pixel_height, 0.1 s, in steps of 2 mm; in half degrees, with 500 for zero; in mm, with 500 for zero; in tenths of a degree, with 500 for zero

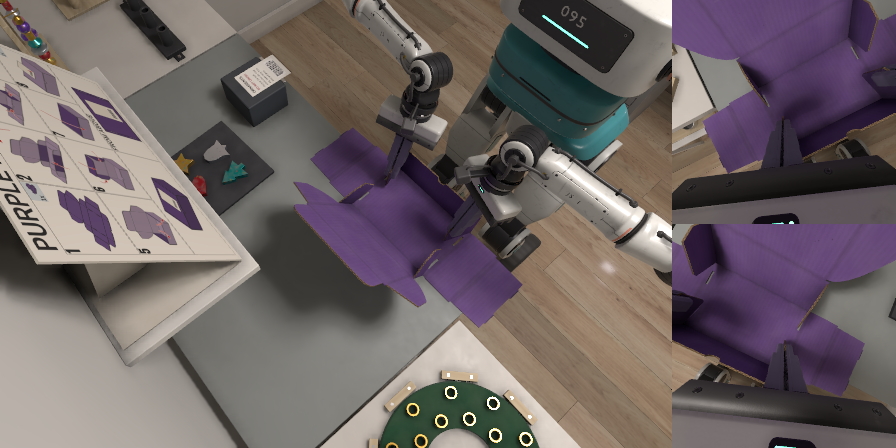R 122 911 544, -18 96 -21, -86 -5 51, 3. L 247 908 401, -23 97 -13, -37 4 93, 2. Base. Camera 1767, 0 91 41, 100 0 0

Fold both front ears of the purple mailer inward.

R397172428504468503503 L452222429498534498498 B500500500
